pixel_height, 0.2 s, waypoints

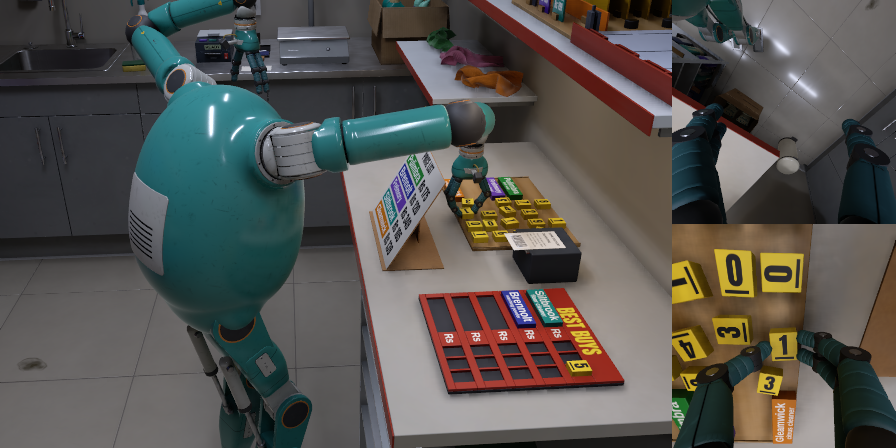R 326 791 1618, 0 100 0, -99 0 -14, 26, tips 0 -22 145, 12 21 146, -12 21 147. L -249 550 1937, -1 100 -1, -62 0 78, 126, tips 0 75 145, 12 -74 147, -12 -74 147. Base. Camera 822, 0 46 89, 100 1 0

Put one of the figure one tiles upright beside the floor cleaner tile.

R467201053500497500485t500508498i500494498m500494499 L247081272500500500500 B500500500
